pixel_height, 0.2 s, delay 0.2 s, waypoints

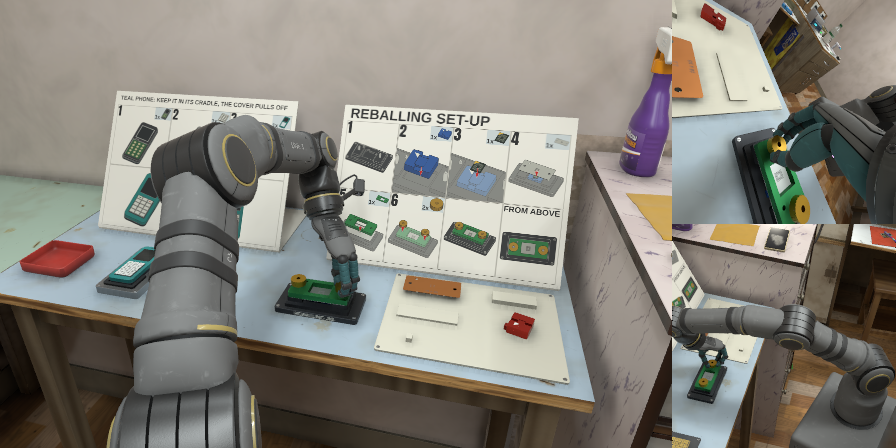R 7 461 681, 0 100 0, 31 0 -95, 14, tips 9 26 104, 21 52 105, 6 53 105. Base. Camera 504, 0 46 89, 100 1 0

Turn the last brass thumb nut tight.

R342284043500524500486t516536481i496483493m498482491 B500500500
